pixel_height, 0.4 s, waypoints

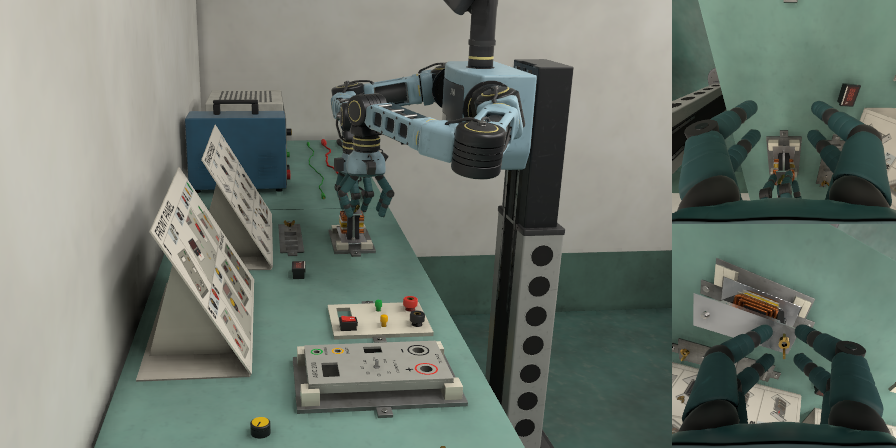R 49 521 1741, 0 100 0, 45 0 -89, 22, tips 19 -19 131, 19 19 131, -19 19 131, -19 -19 131. L 68 474 1555, 0 100 0, -100 0 -9, 55, tips 19 36 131, 19 -35 131, -19 -35 131, -19 36 131. Base. Camera 635, 0 31 95, 100 -1 0

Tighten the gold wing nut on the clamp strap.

R353204114500501500489t500506500i500495500m500495500r500504500 L364208161500500500501t500500500i500500500m500500500r500501500 B500500500
